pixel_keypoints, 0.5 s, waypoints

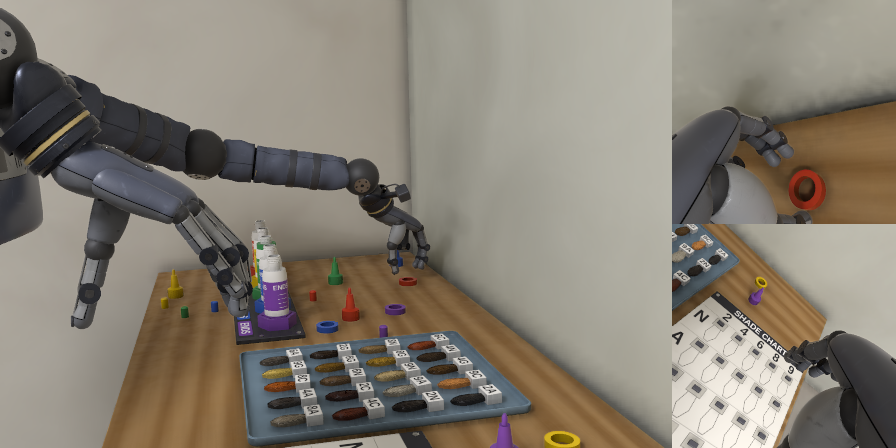R -140 64 561, 4 98 18, 96 -9 25, 96, tips 15 -12 123, 21 106 124, 4 106 125, -13 107 122, -28 104 102. L 149 86 1469, 4 98 17, -79 14 -60, 50, tips 15 -15 124, 23 -79 125, 6 -79 125, -10 -40 66, -22 -40 59. Base. Camera 395, -5 -98 -18

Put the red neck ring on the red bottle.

R311395500 L569494503560582506580575500t500493500i500507500m500507500l500500499
